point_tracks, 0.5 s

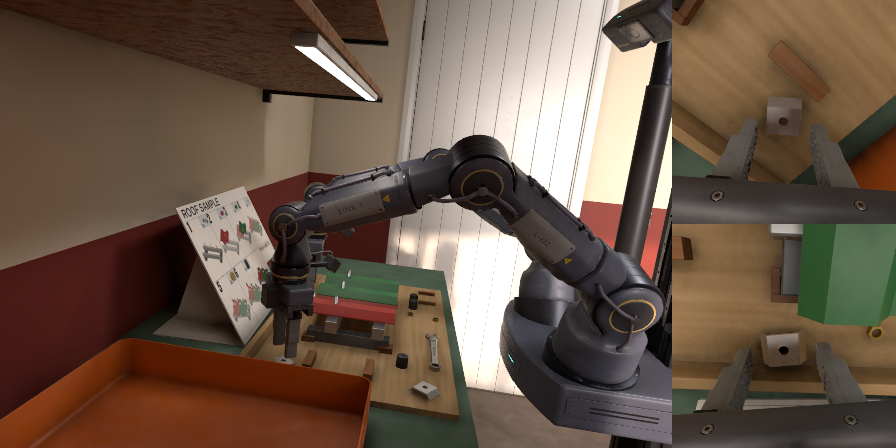R -65 150 1262, -9 98 19, -4 19 -98, 53. L -92 215 872, -9 98 19, 47 21 -85, 44. Base. Camera 439, 9 -98 -19
0: (313.5, 235.8, 1.239)
1: (311.1, 276.6, 1.298)
2: (308.7, 285.2, 1.226)
10: (288.3, 279.3, 0.849)
11: (290.8, 350.9, 0.845)
12: (277.1, 336.0, 0.899)
base: (0.000, 0.000, 0.000)

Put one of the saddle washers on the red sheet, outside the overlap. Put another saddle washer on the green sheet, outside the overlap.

0: (313.0, 244.7, 1.244)
1: (310.5, 285.1, 1.302)
2: (308.0, 294.1, 1.231)
10: (287.4, 291.5, 0.853)
11: (289.9, 362.9, 0.849)
12: (276.2, 347.3, 0.903)
